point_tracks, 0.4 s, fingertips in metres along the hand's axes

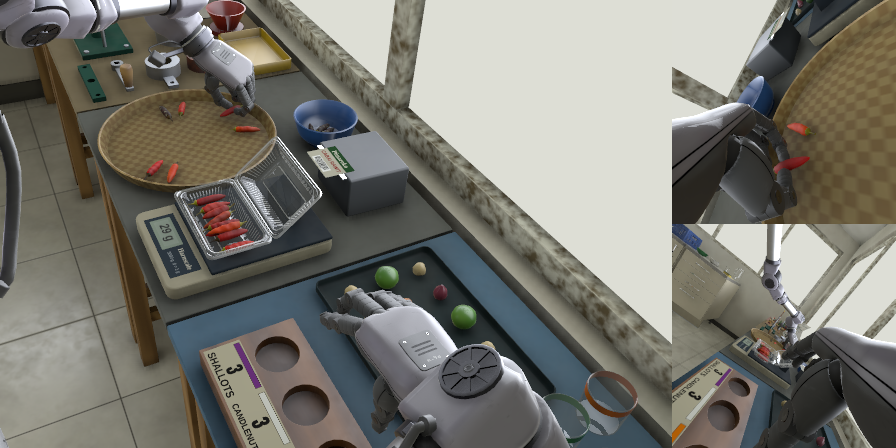R 23 147 668, -29 35 89, -37 -90 23, 96, tips 15 -12 123, 26 105 124, 5 106 125, -16 106 122, -40 102 103. L -195 -219 1271, 7 64 77, -91 -27 30, 0, tips 16 -34 108, 22 -55 109, 5 -43 73, -11 -40 65, -27 -38 58. Base. Camera 1432, 6 -76 -65
0: (402.0, 344.8, 0.562)
1: (379.2, 421.5, 0.655)
2: (336.1, 313.9, 0.682)
3 thumb: (0.015, -0.012, 0.123)
4 index: (0.026, 0.105, 0.124)
5 middle: (0.005, 0.106, 0.125)
6 ring: (-0.016, 0.106, 0.122)
7 little: (-0.040, 0.102, 0.103)
10: (222.7, 59.7, 1.179)
11: (230.6, 109.6, 1.274)
12: (239.6, 111.9, 1.268)
13 thumb: (0.016, -0.034, 0.108)
14 index: (0.022, -0.055, 0.109)
15 middle: (0.005, -0.043, 0.073)
16 ring: (-0.011, -0.040, 0.065)
17 little: (-0.027, -0.038, 0.058)
base: (0.000, 0.000, 0.000)

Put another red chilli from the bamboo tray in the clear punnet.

0: (402.3, 344.9, 0.562)
1: (379.5, 421.6, 0.655)
2: (336.4, 314.0, 0.682)
10: (222.3, 52.9, 1.171)
11: (230.3, 103.7, 1.266)
12: (239.3, 105.9, 1.260)
13 thumb: (0.016, -0.038, 0.107)
14 index: (0.022, -0.052, 0.108)
15 middle: (0.005, -0.043, 0.069)
16 ring: (-0.011, -0.040, 0.061)
17 little: (-0.027, -0.038, 0.055)
